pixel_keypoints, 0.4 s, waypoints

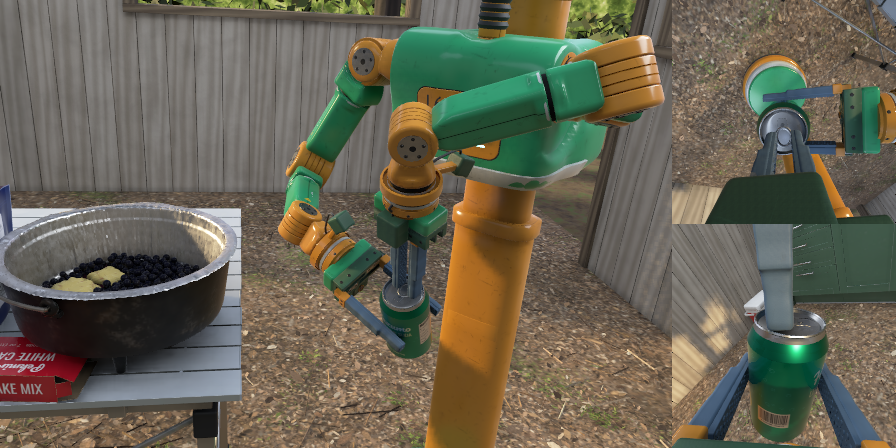R 107 136 820, 71 60 -37, -71 58 -40, 65. L 92 77 781, 5 75 66, -69 -46 57, 15. Camera 508, 5 -93 -37

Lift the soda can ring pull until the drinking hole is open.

R514564499594620496558673501 L573483502564581496576593507
